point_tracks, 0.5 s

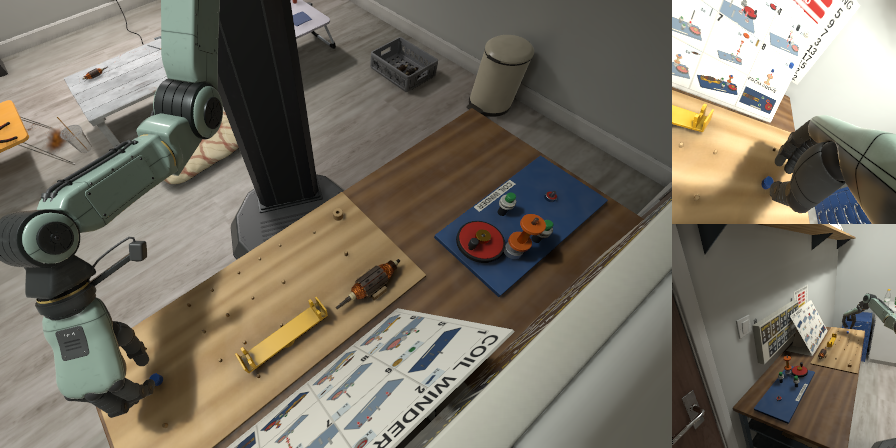R -314 238 582, 5 54 84, 24 81 -54, 23, tips 19 35 149, 31 77 150, 8 77 150, -13 48 80. Base. Camera 673, -5 -54 -84
0: (93.4, 353.8, 0.481)
1: (139.5, 358.1, 0.593)
2: (138.1, 385.9, 0.570)
3: (0.019, 0.035, 0.149)
4: (0.031, 0.077, 0.150)
5: (0.008, 0.077, 0.150)
6: (-0.013, 0.048, 0.080)
base: (0.000, 0.000, 0.000)

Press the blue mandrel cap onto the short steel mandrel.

0: (110.8, 360.6, 0.515)
1: (151.3, 363.5, 0.627)
2: (150.4, 389.8, 0.604)
5: (0.008, 0.077, 0.149)
6: (-0.013, 0.049, 0.079)
